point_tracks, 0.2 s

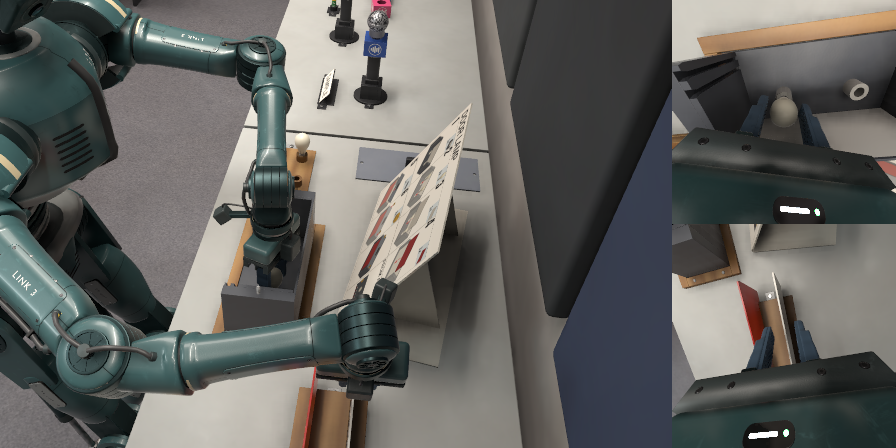R 31 213 908, -2 45 89, 99 10 -3, 30. L -111 97 1160, -6 73 68, 43 -59 68, 43. Base. Camera 927, 5 -74 -67
0: (362.5, 354.3, 0.801)
1: (339.3, 376.3, 0.908)
2: (375.4, 380.3, 0.907)
10: (271.1, 228.2, 1.079)
11: (280.6, 266.5, 1.182)
12: (262.7, 290.0, 1.139)
base: (0.000, 0.000, 0.000)

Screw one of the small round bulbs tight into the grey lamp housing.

0: (362.6, 354.1, 0.801)
1: (339.4, 376.1, 0.908)
2: (375.5, 380.1, 0.907)
10: (271.3, 228.1, 1.079)
11: (272.8, 264.9, 1.184)
12: (270.9, 291.6, 1.137)
